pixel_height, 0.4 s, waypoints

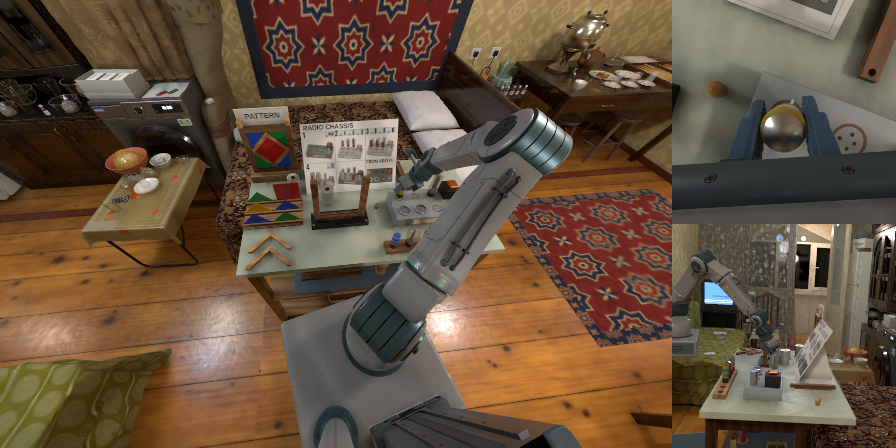R 269 664 673, -22 90 37, 85 -1 52, 30. Base. Camera 767, 0 81 59, 100 0 0

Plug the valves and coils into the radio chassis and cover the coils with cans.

R399190090500500501490 B500500500
